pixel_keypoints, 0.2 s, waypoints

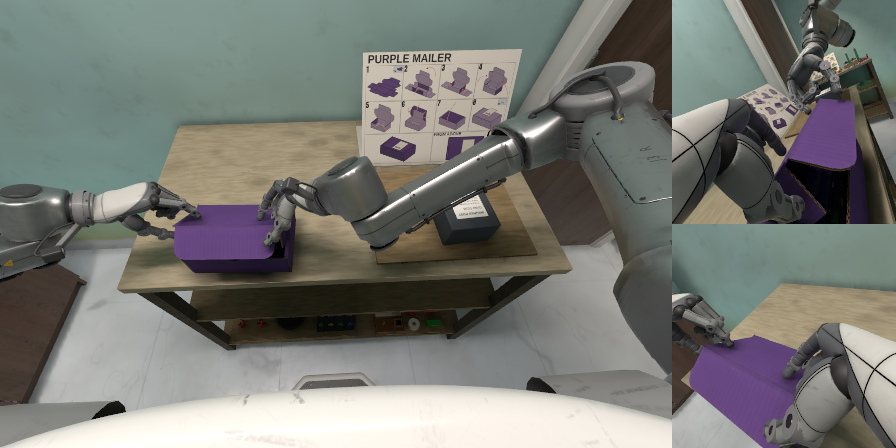R -143 5 582, -61 68 41, -31 -68 66, 34, tips 13 16 134, 16 86 135, 7 47 80, -10 44 71. L -317 2 612, 51 40 76, -75 63 17, 33, tips 13 -16 134, 16 -84 135, 7 -47 80, -11 -44 71. Base. Head -3 56. Camera 1473, 0 -55 -83

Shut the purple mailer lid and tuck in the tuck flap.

R461441498430522501426490505t499500500i500500500m500500500r500500500 L278427489334483490349461492t499500500i500498501m500500500r500500500 B501499500 E497496
